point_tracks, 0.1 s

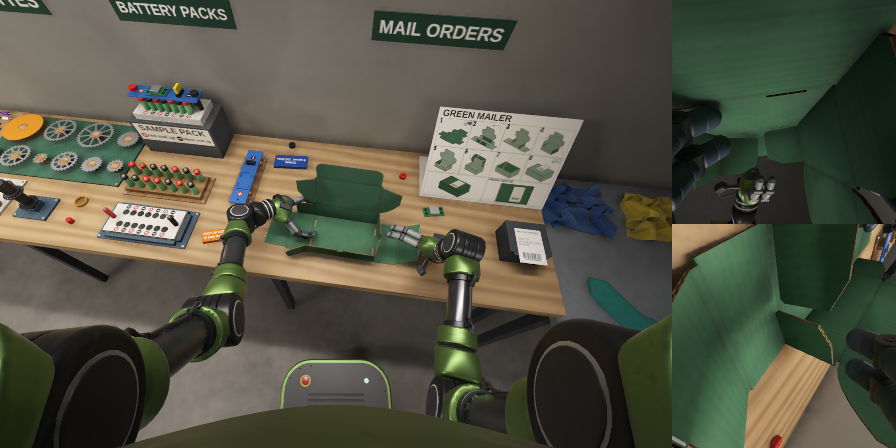R 196 49 919, -66 -18 73, -58 -49 -65, 85, tips 0 -52 145, 12 50 147, -12 50 147. L -72 -13 979, 84 29 46, 18 -95 27, 81, tips 0 51 145, 12 -50 145, -12 -44 147. Base. Head 0 60. Camera 878, 0 -50 -87
0: (433.8, 248.4, 0.832)
1: (406.0, 246.4, 0.953)
2: (390.9, 230.7, 0.885)
3: (0.000, -0.052, 0.145)
4: (0.012, 0.050, 0.147)
5: (-0.012, 0.050, 0.147)
10: (279.2, 207.5, 0.924)
11: (316.0, 204.7, 0.993)
12: (310.0, 233.6, 0.965)
13: (0.000, 0.051, 0.145)
14: (0.012, -0.050, 0.145)
15: (-0.012, -0.044, 0.147)
base: (0.000, 0.000, 0.000)
head: (0.001, 1.050)

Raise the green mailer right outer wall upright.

0: (427.6, 237.2, 0.851)
1: (400.5, 236.2, 0.971)
2: (386.1, 220.0, 0.902)
3: (0.000, -0.051, 0.145)
4: (0.012, 0.050, 0.146)
5: (-0.012, 0.051, 0.147)
10: (280.1, 210.0, 0.931)
11: (316.5, 206.8, 0.999)
12: (310.8, 234.9, 0.975)
13: (0.000, 0.048, 0.146)
14: (0.012, -0.047, 0.146)
